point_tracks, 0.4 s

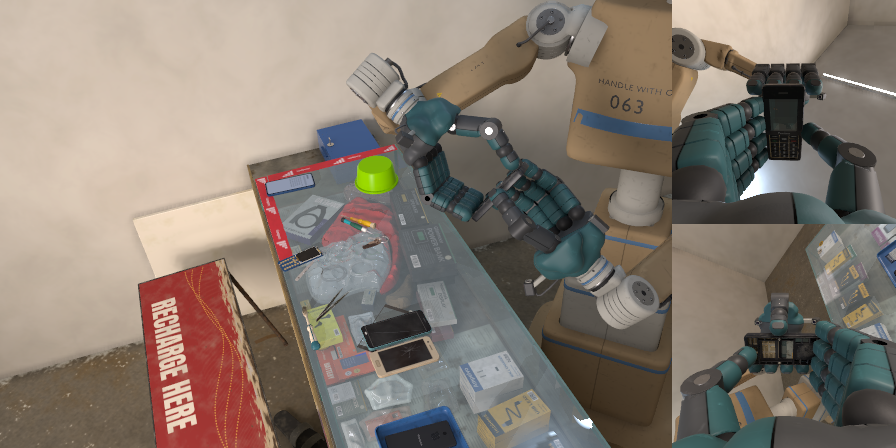R 260 -76 1087, 74 67 -9, -53 65 55, 83, tips 0 -55 180, 43 54 183, 14 54 183, -14 54 183, -43 54 183. L 298 -52 1078, -71 -69 12, -46 33 -82, 49, tips 0 39 180, 43 -37 183, 14 -37 183, -14 -37 183, -43 -37 183. Camera 1037, -12 -78 -61
0: (433.2, 133.7, 1.098)
1: (504.9, 158.4, 1.059)
2: (466.0, 199.0, 1.116)
3: (0.000, -0.055, 0.180)
4: (0.043, 0.054, 0.183)
5: (0.014, 0.054, 0.183)
6: (-0.014, 0.054, 0.183)
7: (-0.043, 0.054, 0.183)
10: (560.5, 241.3, 1.064)
11: (503.0, 199.1, 1.050)
12: (512.3, 187.2, 1.107)
13: (0.000, 0.039, 0.180)
14: (0.043, -0.037, 0.183)
15: (0.014, -0.037, 0.183)
16: (-0.014, -0.037, 0.183)
17: (-0.043, -0.037, 0.183)

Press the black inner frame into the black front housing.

0: (431.5, 131.8, 1.098)
1: (510.8, 148.4, 1.049)
2: (457.5, 204.2, 1.127)
3: (0.000, -0.079, 0.181)
4: (0.043, 0.073, 0.184)
5: (0.014, 0.073, 0.184)
6: (-0.014, 0.073, 0.184)
7: (-0.043, 0.073, 0.184)
10: (559.3, 240.1, 1.064)
11: (502.9, 196.6, 1.055)
12: (510.2, 187.3, 1.100)
13: (0.000, 0.019, 0.176)
14: (0.043, -0.027, 0.181)
15: (0.014, -0.027, 0.181)
16: (-0.014, -0.027, 0.181)
17: (-0.043, -0.027, 0.181)
